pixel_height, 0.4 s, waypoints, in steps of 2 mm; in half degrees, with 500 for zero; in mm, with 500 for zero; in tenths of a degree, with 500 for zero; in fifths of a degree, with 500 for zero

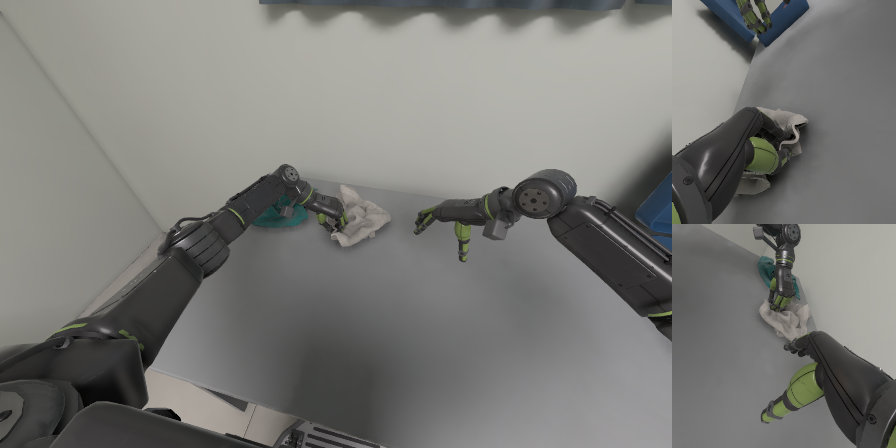R 238 432 369, -1 100 0, -68 -1 74, 96, tips 15 -12 123, 20 102 125, 4 106 125, -13 107 122, -28 105 102. L -6 556 519, 15 99 -1, -99 15 5, 0, tips 15 -44 122, 20 -58 125, 4 -55 123, -12 -53 122, -28 -54 109. Base. Head 13 45. Camera 1338, 0 71 70, 100 0 0

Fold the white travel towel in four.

R438241454501499500500t500500500i500504499m500500500r500500500l500500500 L332220418500500500500t504479489i500517493m501505498r500501500l500499500 E499500
